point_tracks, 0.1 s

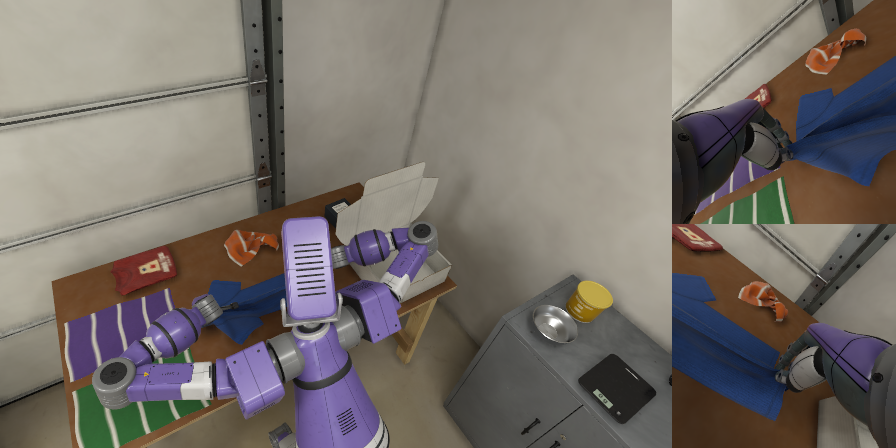R -71 188 1554, -8 71 70, -50 -64 58, 0, tips 17 45 123, 22 58 126, 3 53 124, -12 50 122. L -435 322 1382, -8 71 70, 50 63 -59, 0, tips 17 -42 123, 22 -57 126, 5 -55 124, -12 -51 122. Base. Camera 1390, 8 -71 -70
0: (318.1, 251.1, 1.470)
1: (318.0, 273.1, 1.548)
2: (315.5, 269.5, 1.560)
3: (0.017, 0.045, 0.123)
4: (0.022, 0.058, 0.126)
5: (0.003, 0.053, 0.124)
6: (-0.012, 0.050, 0.122)
10: (204.3, 295.6, 1.298)
11: (210.4, 318.1, 1.376)
12: (208.6, 313.7, 1.388)
13: (0.017, -0.042, 0.123)
14: (0.022, -0.057, 0.126)
15: (0.005, -0.055, 0.124)
16: (-0.012, -0.051, 0.122)
base: (0.000, 0.000, 0.000)

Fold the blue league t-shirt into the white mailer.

0: (318.2, 250.3, 1.466)
1: (318.0, 272.3, 1.545)
2: (315.6, 268.7, 1.556)
3: (0.021, 0.077, 0.103)
4: (0.019, 0.033, 0.114)
5: (0.004, 0.045, 0.120)
10: (203.9, 294.8, 1.294)
11: (210.1, 317.4, 1.371)
12: (208.3, 313.0, 1.383)
13: (0.021, -0.076, 0.104)
14: (0.019, -0.033, 0.114)
15: (0.005, -0.044, 0.119)
